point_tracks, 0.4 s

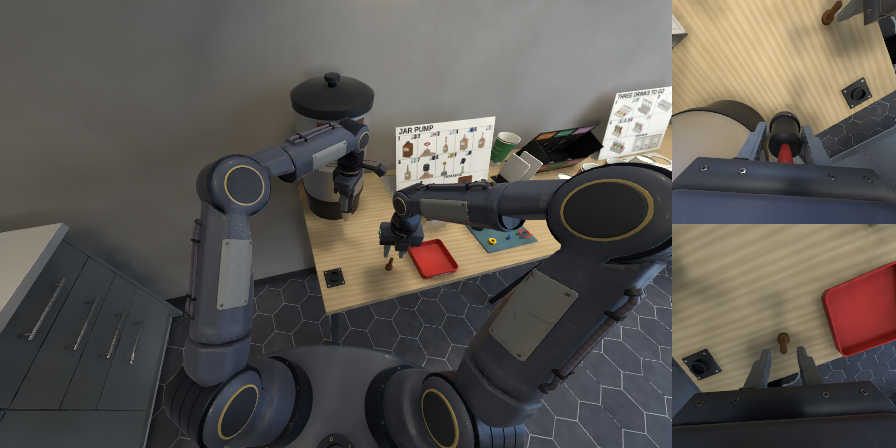R 176 90 686, 0 64 77, 100 4 -4, 35. L 37 -72 716, 0 64 77, -42 70 -58, 47. Base. Camera 671, 0 -64 -77
0: (401.3, 227.9, 0.594)
1: (383.5, 252.0, 0.687)
2: (401.7, 252.9, 0.685)
10: (348.4, 169.6, 0.623)
11: (342.4, 207.4, 0.696)
12: (350.6, 194.0, 0.735)
base: (0.000, 0.000, 0.000)

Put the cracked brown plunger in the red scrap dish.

0: (401.4, 227.9, 0.594)
1: (383.6, 252.0, 0.687)
2: (401.7, 252.9, 0.685)
10: (348.6, 169.5, 0.624)
11: (346.8, 208.1, 0.694)
12: (346.6, 193.4, 0.737)
